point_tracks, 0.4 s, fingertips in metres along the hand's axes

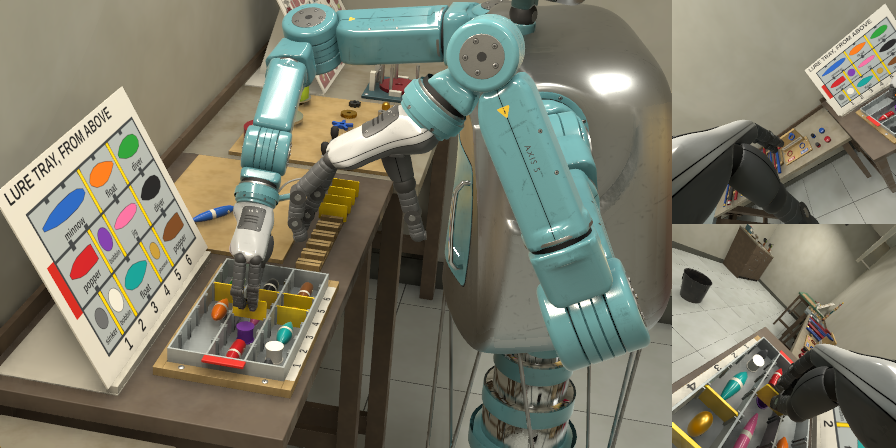R -125 110 1628, -9 93 36, -19 34 -92, 0, tips 15 40 124, 21 53 125, 4 53 125. L 24 3 1130, -5 89 45, 100 5 2, 96, tips 15 12 123, 21 -106 124, 4 -106 125. Base. Camera 900, 5 -89 -45
0: (254.5, 221.9, 1.585)
1: (250.9, 296.0, 1.637)
2: (247.4, 301.5, 1.618)
3 thumb: (0.015, 0.040, 0.124)
4 index: (0.021, 0.053, 0.125)
5 middle: (0.004, 0.053, 0.125)
10: (366.5, 115.3, 1.076)
11: (416.1, 229.3, 1.131)
12: (301.3, 223.4, 1.129)
13 thumb: (0.015, 0.012, 0.123)
14 index: (0.021, -0.106, 0.124)
15 middle: (0.004, -0.106, 0.125)
base: (0.000, 0.000, 0.000)

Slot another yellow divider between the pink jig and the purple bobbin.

0: (254.4, 228.2, 1.589)
1: (250.8, 301.9, 1.641)
2: (247.3, 307.5, 1.623)
3 thumb: (0.015, 0.049, 0.121)
4 index: (0.020, 0.048, 0.122)
5 middle: (0.004, 0.050, 0.123)
10: (366.6, 115.3, 1.076)
11: (416.1, 229.2, 1.131)
12: (301.4, 223.4, 1.129)
